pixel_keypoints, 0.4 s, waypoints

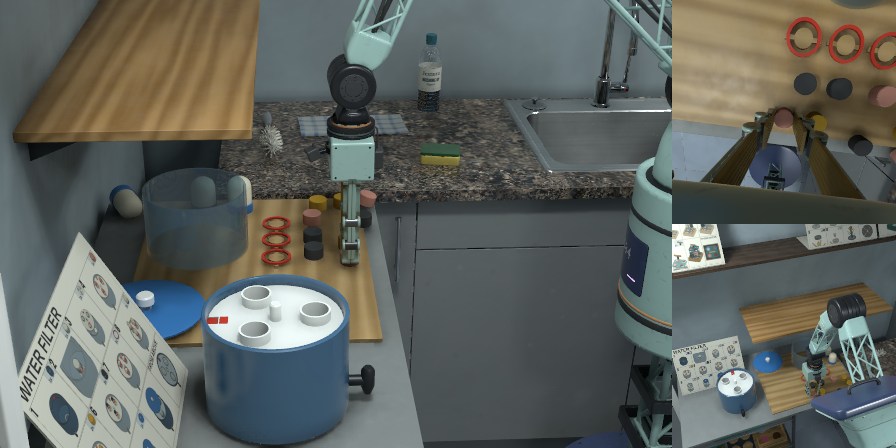R 27 42 1958, 0 89 45, -5 -45 89, 38. Camera 946, 0 -90 -45

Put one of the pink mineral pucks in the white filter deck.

R513418479513511483512496476
